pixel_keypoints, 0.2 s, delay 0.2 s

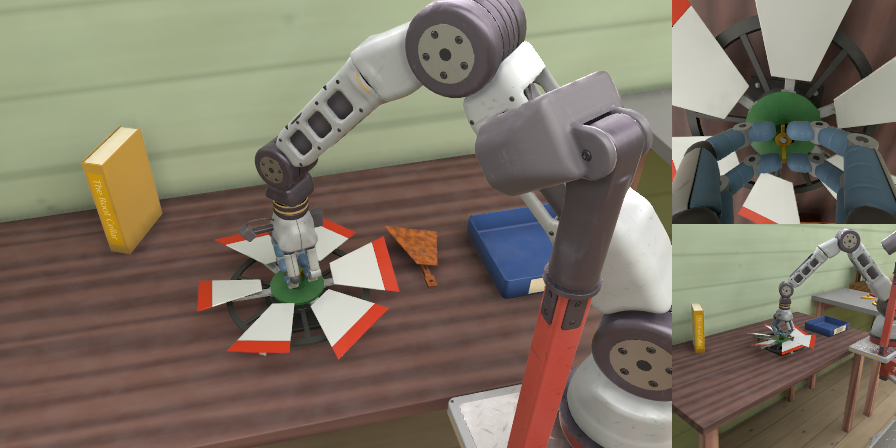R -71 91 1162, 2 77 63, -36 -59 73, 10, tips 18 -15 129, 18 11 128, -18 11 128, -18 -11 128. Base. Camera 884, -4 -78 -63

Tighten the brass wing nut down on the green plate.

R456500502464585500458567504t500499501i500504502m500504502r500496502 B500500500
